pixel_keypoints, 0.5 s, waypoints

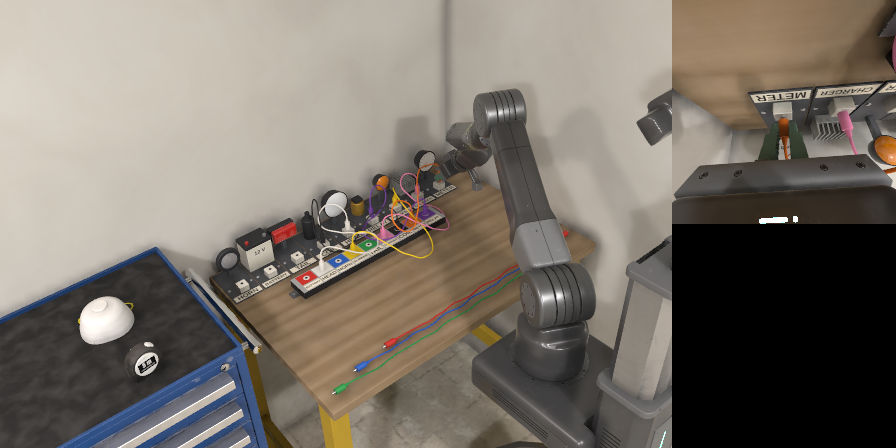R 326 -148 2094, -33 27 90, -81 41 -42, 13. Base. Camera 1205, -9 -80 -59

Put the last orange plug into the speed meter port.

R622410502605429501600433503 B500500500
